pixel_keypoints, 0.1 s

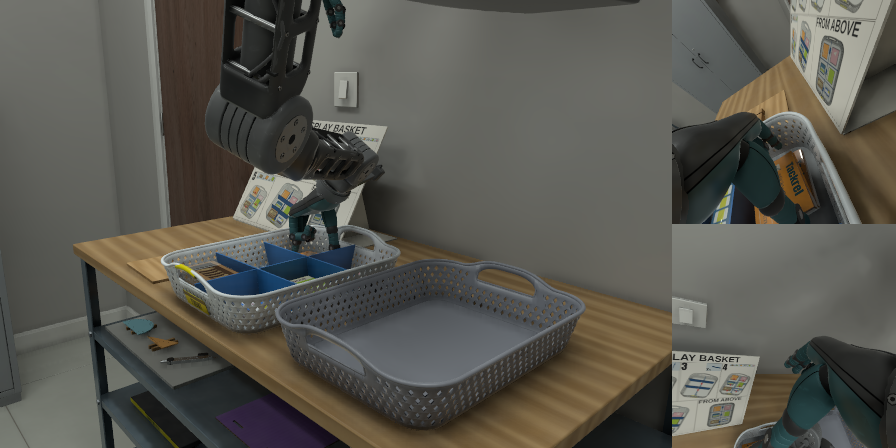R -56 -386 1123, -8 95 30, 99 3 15, 96, tips 15 -12 123, 21 106 124, 4 106 125, -13 107 122. L -43 54 1131, 0 97 24, 77 16 -62, 62, tips 15 6 124, 15 -99 126, 6 -44 75, -10 -40 67. Base. Camera 367, 0 -97 -25

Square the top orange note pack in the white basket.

R474124500 L477453501t500500501i500500500m500500500r500500500 B500500500
